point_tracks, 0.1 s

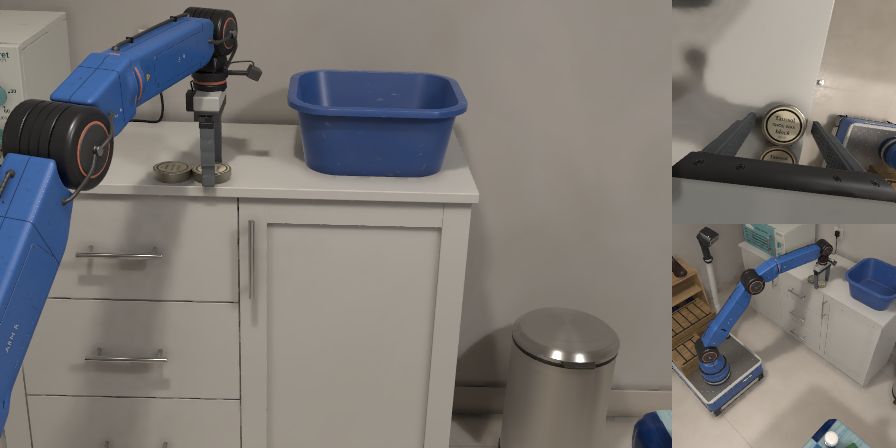R -244 -106 1810, -3 92 40, 0 40 -92, 104. Camera 640, 3 -92 -39
0: (209.7, 110.2, 1.763)
1: (214.8, 158.6, 1.867)
2: (207.3, 180.3, 1.753)

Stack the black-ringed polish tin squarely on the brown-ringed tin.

0: (209.9, 110.3, 1.762)
1: (213.9, 161.9, 1.849)
2: (208.7, 176.8, 1.771)
